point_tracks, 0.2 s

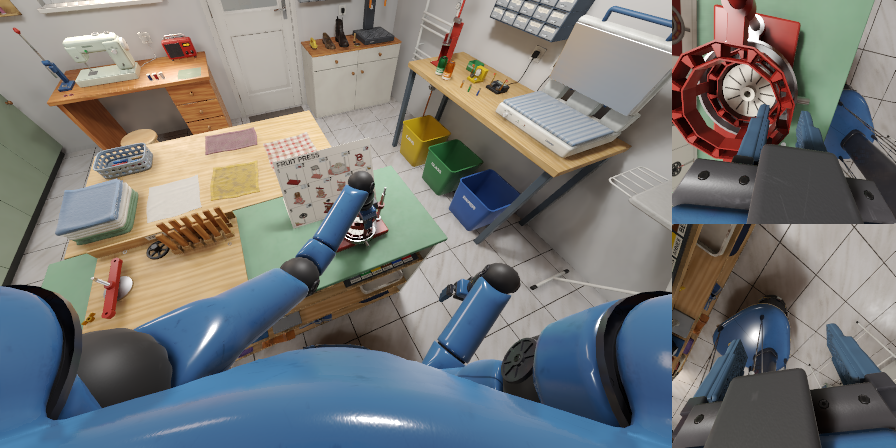R 402 258 735, 0 56 83, 94 29 -20, 94. L 112 -10 849, 17 49 86, 39 76 -51, 34. Base. Camera 1704, 0 -56 -83
0: (477.0, 290.3, 0.635)
1: (439.8, 295.5, 0.746)
2: (476.1, 308.0, 0.723)
10: (362.5, 202.5, 0.746)
11: (367.8, 225.9, 0.835)
12: (361.3, 215.2, 0.863)
base: (0.000, 0.000, 0.000)

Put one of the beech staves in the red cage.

10: (358.9, 195.7, 0.730)
11: (364.9, 220.1, 0.820)
12: (357.9, 209.5, 0.847)
